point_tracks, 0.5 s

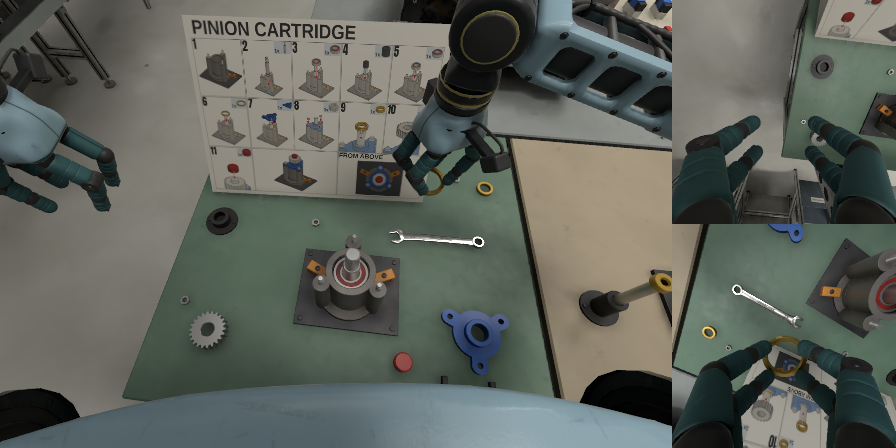R 138 -74 477, 0 48 88, -92 35 -19, 26, tips 19 -20 130, 19 22 130, -19 20 130, -19 -19 130. L -316 -41 399, 0 50 87, 100 -2 1, 48, tips 19 32 131, 19 -32 131, -19 -32 131, -19 32 131. Base. Camera 544, 0 -49 -87
0: (455.4, 107.6, 0.372)
1: (442.5, 167.5, 0.481)
2: (415.6, 177.5, 0.473)
3: (0.019, -0.020, 0.130)
4: (0.019, 0.022, 0.130)
5: (-0.019, 0.020, 0.130)
6: (-0.019, -0.019, 0.130)
10: (-14.1, 111.6, 0.295)
11: (105.2, 189.0, 0.399)
12: (48.8, 190.3, 0.399)
13: (0.019, 0.032, 0.131)
14: (0.019, -0.032, 0.131)
15: (-0.019, -0.032, 0.131)
16: (-0.019, 0.032, 0.131)
base: (0.000, 0.000, 0.000)

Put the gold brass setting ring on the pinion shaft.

0: (372.3, 162.4, 0.289)
1: (373.8, 222.9, 0.397)
2: (350.7, 231.8, 0.391)
3: (0.018, -0.012, 0.128)
4: (0.019, 0.008, 0.126)
5: (-0.019, 0.007, 0.126)
6: (-0.019, -0.005, 0.126)
10: (-14.8, 111.7, 0.295)
11: (104.9, 189.0, 0.399)
12: (48.2, 190.3, 0.399)
14: (0.019, -0.033, 0.131)
16: (-0.019, 0.033, 0.131)
base: (0.000, 0.000, 0.001)
